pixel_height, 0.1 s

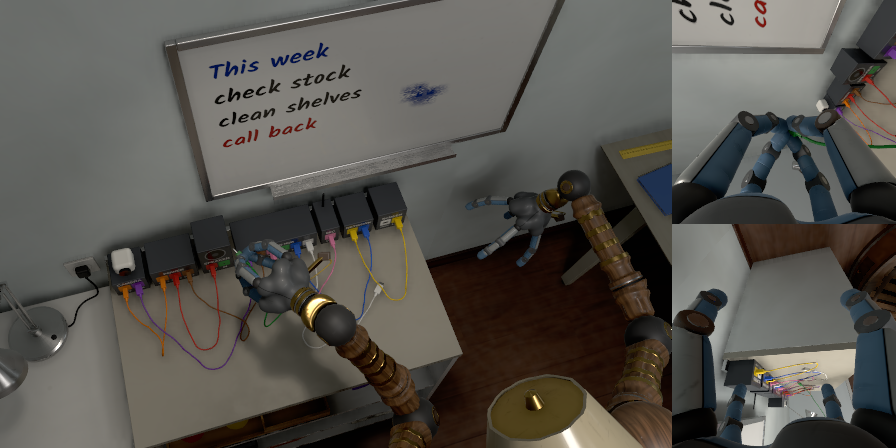R 532 1660 870, -50 86 -6, -52 -36 -77, 195, tips 0 -110 179, 109 0 179, 0 109 179, -109 0 179. L -145 1309 617, -69 30 65, 64 68 37, 1, tips 0 17 177, 8 4 172, -3 -4 170, -18 -3 177. Base. Camera 1755, 4 88 47, 100 -4 0

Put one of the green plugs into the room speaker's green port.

R495233094500500500500t500500500m500500500r500500500 L239277407499502499499t500484490i484496489m503513490r527511481 B500500500
